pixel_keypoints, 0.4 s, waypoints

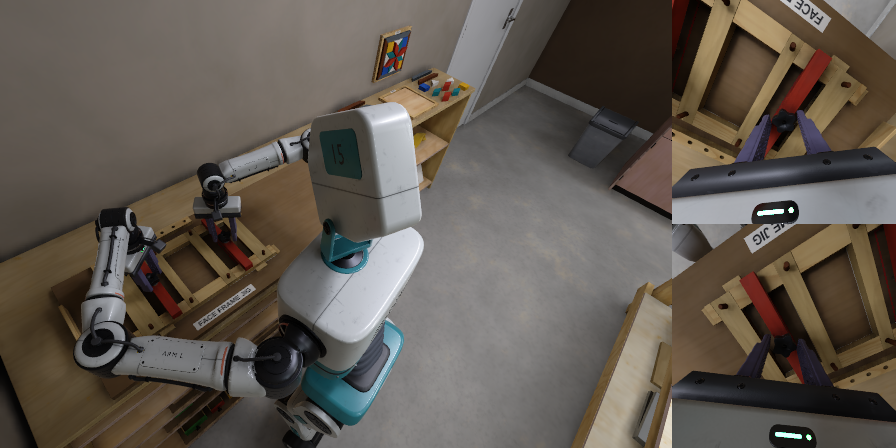R -362 42 1106, -10 65 76, -99 4 -17, 49. L -533 159 981, -10 64 76, -9 75 -65, 49. Base. Camera 984, 11 -64 -76

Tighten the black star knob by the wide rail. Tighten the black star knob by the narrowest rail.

R383481500397508513381527487 L302545501322592510310569492 B500500500
